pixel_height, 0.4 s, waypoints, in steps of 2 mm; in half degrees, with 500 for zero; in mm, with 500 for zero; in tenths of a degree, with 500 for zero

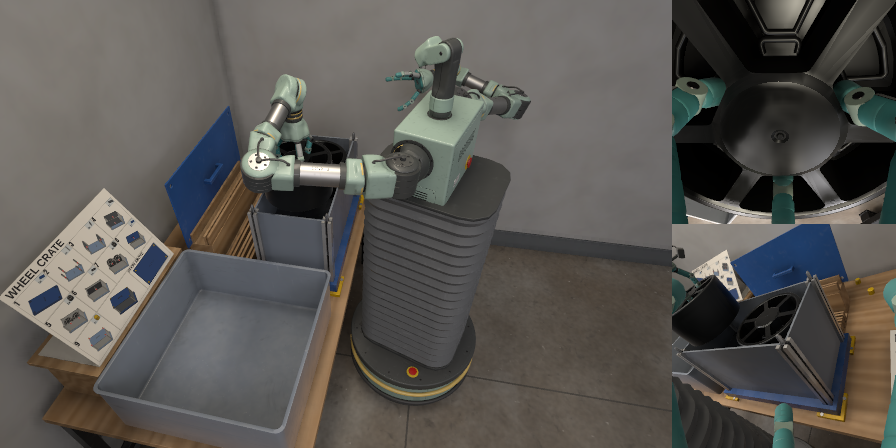R 217 767 1615, -96 13 -26, -2 86 51, 142, tips 0 -82 146, 71 41 146, -71 41 146. L -146 790 1160, -1 100 0, 67 1 74, 81, tips 0 46 146, 43 -26 146, -42 -25 146. Base. Camera 1892, -2 68 73, 100 3 0

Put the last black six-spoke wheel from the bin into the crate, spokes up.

R395087562500500500500t500499501i500500500m500500500 L298184502500500500485t500470491i455521482m544520482 B500500500
